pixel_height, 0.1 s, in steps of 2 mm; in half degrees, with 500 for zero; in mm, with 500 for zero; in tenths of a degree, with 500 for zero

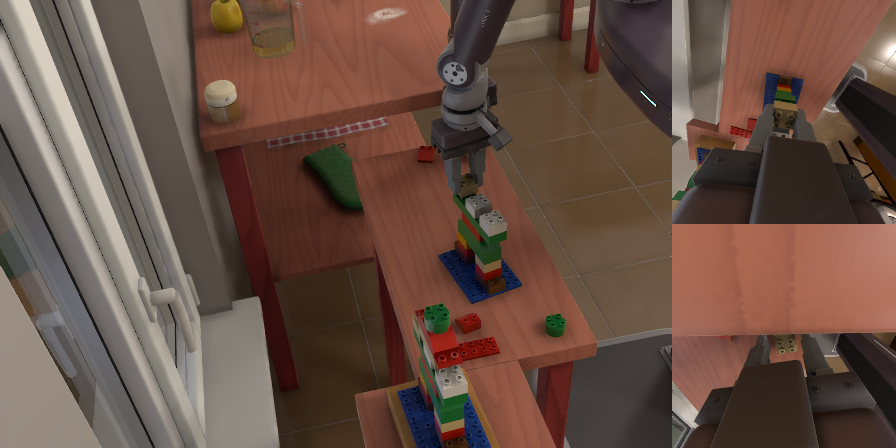R 162 961 1339, 0 100 0, 94 0 33, 45. L 115 829 1031, 0 100 0, 94 0 34, 30. Base. Camera 1759, -8 65 75, 99 12 0

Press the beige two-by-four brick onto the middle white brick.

R470139393500500500500 L464181464500500500490 B500500500
